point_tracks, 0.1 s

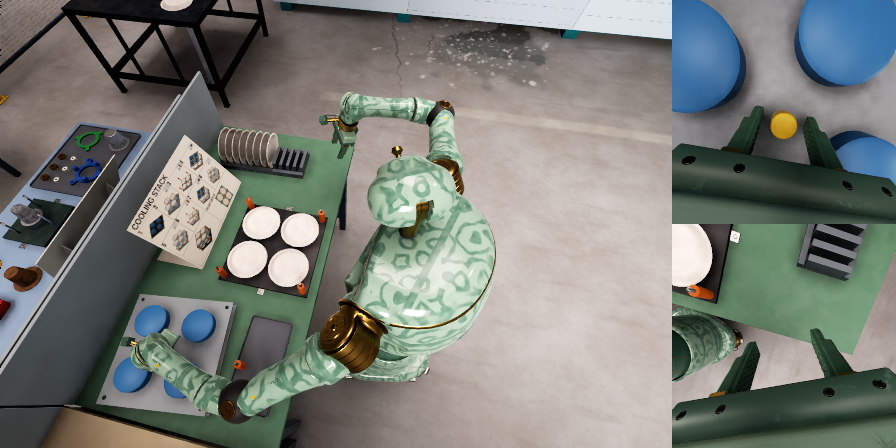R 7 -287 1198, -24 44 86, -30 -88 37, 63. L -547 403 1023, -29 32 90, 46 -78 43, 50. Base. Camera 1127, -2 -49 -87
0: (345.4, 124.6, 1.095)
1: (340.1, 156.0, 1.183)
2: (333.5, 138.6, 1.214)
10: (157.6, 349.1, 0.914)
11: (173.1, 337.7, 1.038)
12: (158.2, 358.1, 1.008)
base: (0.000, 0.000, 0.000)

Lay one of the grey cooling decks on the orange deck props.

0: (345.3, 124.7, 1.095)
1: (340.0, 156.0, 1.183)
2: (333.5, 138.7, 1.214)
10: (157.6, 349.1, 0.915)
11: (168.9, 343.4, 1.030)
12: (162.5, 352.1, 1.017)
